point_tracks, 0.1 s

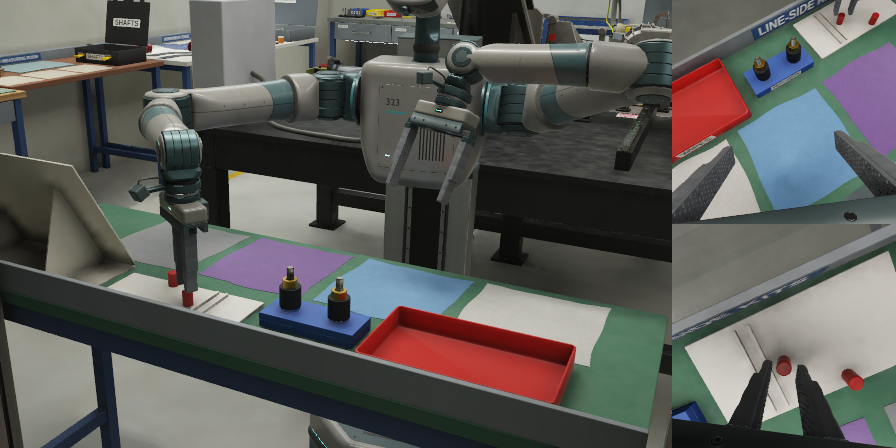R -285 110 1415, -2 94 34, -52 -30 80, 31. L 158 -70 1436, -37 93 3, -63 -27 72, 128. Base. Camera 645, 1 -94 -34
0: (182.6, 221.5, 1.375)
1: (190.8, 285.5, 1.395)
2: (181.2, 275.9, 1.436)
10: (439.4, 129.2, 1.432)
11: (390.2, 178.3, 1.490)
12: (444.9, 196.5, 1.383)
base: (0.000, 0.000, 0.000)

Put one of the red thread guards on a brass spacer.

0: (183.0, 228.8, 1.379)
1: (191.2, 292.5, 1.400)
2: (181.6, 282.7, 1.441)
10: (439.4, 129.2, 1.433)
11: (390.2, 178.3, 1.490)
12: (444.8, 196.5, 1.383)
